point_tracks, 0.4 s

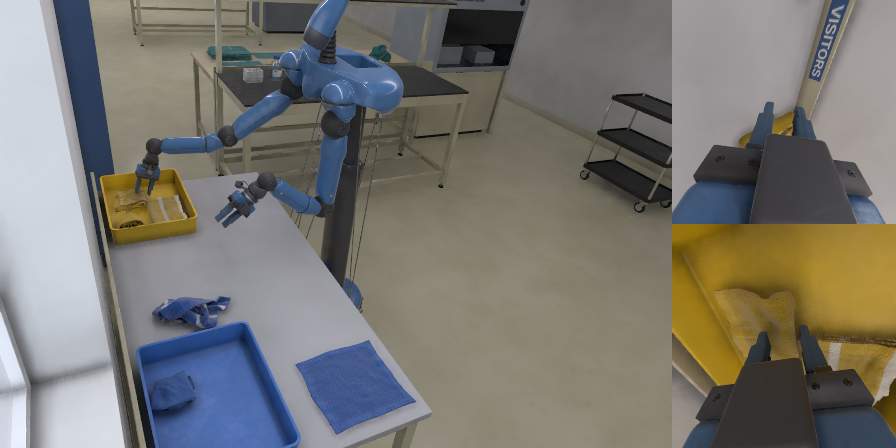R -876 -149 2238, -38 85 38, 81 11 57, 43. L -426 -12 1845, -75 66 2, -49 -54 -69, 30. Base. Camera 2045, 11 -84 -54
0: (148.3, 166.6, 2.192)
1: (134.8, 189.1, 2.219)
2: (149.3, 191.1, 2.256)
10: (245.3, 198.7, 1.843)
11: (216.9, 216.2, 1.828)
12: (225.5, 223.4, 1.862)
base: (0.000, 0.000, 0.000)

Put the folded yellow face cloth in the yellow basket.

0: (154.0, 156.0, 2.178)
1: (139.9, 178.6, 2.204)
2: (154.3, 181.0, 2.240)
10: (245.4, 198.7, 1.843)
11: (217.0, 216.1, 1.828)
12: (225.6, 223.3, 1.862)
